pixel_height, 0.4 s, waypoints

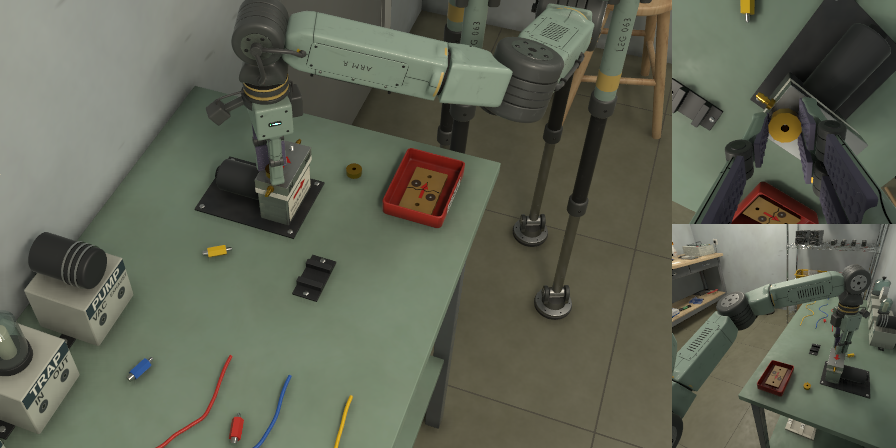R -109 938 942, 0 100 0, -28 0 96, 24. Base. Camera 1057, -1 75 66, 100 2 0

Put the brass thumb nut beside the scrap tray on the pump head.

R272165118500608500497 B500500500
